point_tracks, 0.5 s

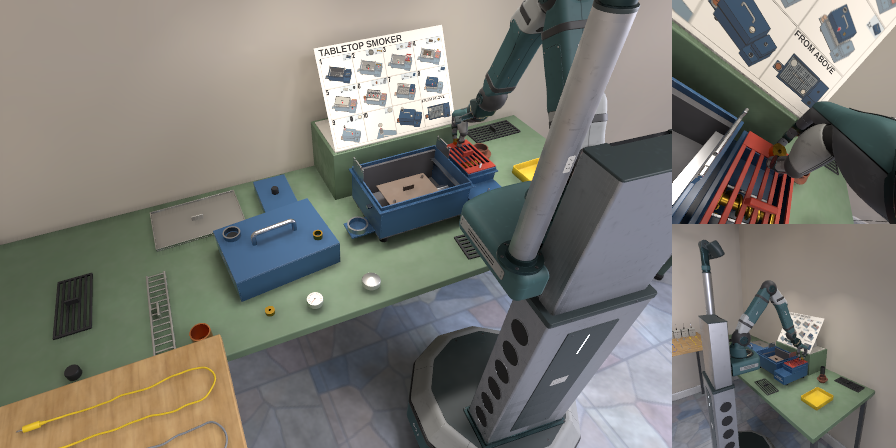R 389 -269 1424, 3 71 70, -21 -68 70, 10, tips 16 28 125, 15 62 126, 7 45 69. Base. Camera 960, -3 -72 -69
0: (462.8, 105.2, 1.341)
1: (458.2, 141.5, 1.414)
2: (454.4, 136.3, 1.435)
3: (0.016, 0.028, 0.125)
4: (0.015, 0.062, 0.126)
5: (0.007, 0.045, 0.069)
base: (0.000, 0.000, 0.000)

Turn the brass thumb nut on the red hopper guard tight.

0: (462.7, 105.2, 1.340)
1: (458.0, 141.4, 1.414)
2: (454.4, 136.4, 1.434)
3: (0.000, 0.031, 0.125)
4: (0.031, 0.061, 0.126)
5: (0.007, 0.045, 0.068)
